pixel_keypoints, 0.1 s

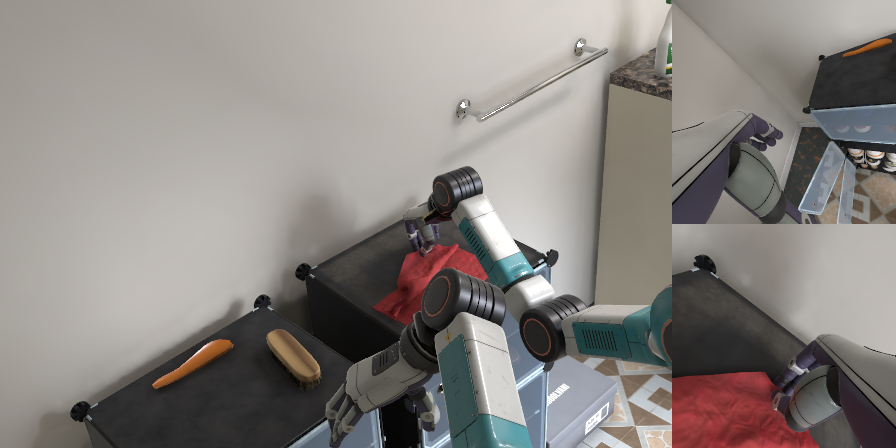R 177 54 1821, 10 83 55, -54 -42 73, 0, tips 17 42 119, 22 57 122, 4 55 123, -12 50 120, -28 53 107. L 58 250 1107, 10 84 54, 99 -6 -11, 93, tips 15 10 122, 21 -103 119, 4 -105 123, -13 -106 119, -28 -102 98. Camera 1057, -10 -84 -54

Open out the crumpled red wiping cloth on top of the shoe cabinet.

R583457494589534495582527495t502516493i498486495m501495497r500500500l500500501 L537687500
